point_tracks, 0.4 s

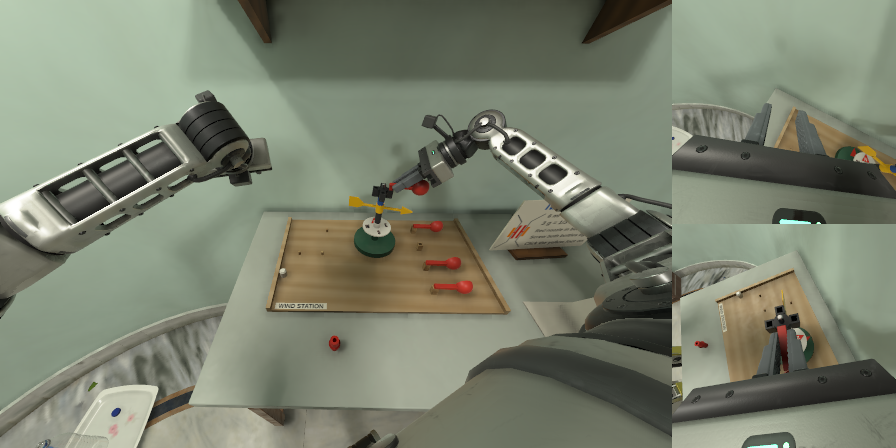R 158 -99 569, -70 43 57, 18 -67 72, 11. L -193 -117 485, -21 -3 98, 96 -19 20, 35. Base. Head -26 43. Camera 546, 0 -73 -68
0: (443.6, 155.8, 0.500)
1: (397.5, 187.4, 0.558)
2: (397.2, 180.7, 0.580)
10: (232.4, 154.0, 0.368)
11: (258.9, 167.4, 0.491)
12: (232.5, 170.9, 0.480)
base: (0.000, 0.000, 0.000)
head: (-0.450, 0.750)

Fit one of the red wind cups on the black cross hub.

0: (440.2, 162.3, 0.512)
1: (395.8, 192.0, 0.574)
2: (395.6, 187.7, 0.588)
10: (232.7, 154.0, 0.369)
11: (259.1, 167.4, 0.492)
12: (232.7, 171.0, 0.481)
